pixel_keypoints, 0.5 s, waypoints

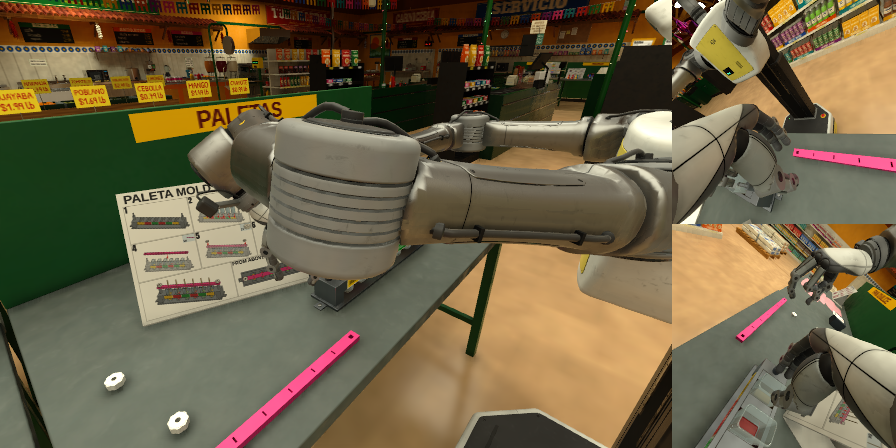R 22 49 791, -1 90 44, -62 35 -70, 26, tips 15 29 134, 26 72 135, 7 72 135, -11 44 69. L -72 91 593, 1 90 45, -100 -1 5, 44, tips 14 -20 134, 26 -80 135, 6 -81 135, -11 -44 71. Base. Camera 1328, -1 -90 -44

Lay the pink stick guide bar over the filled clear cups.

R537429476541496481528508474t500500500i500501500m500500500r500500502 L440599436432675461461695420t500499500i500500500m500500500r500500500 B500500500
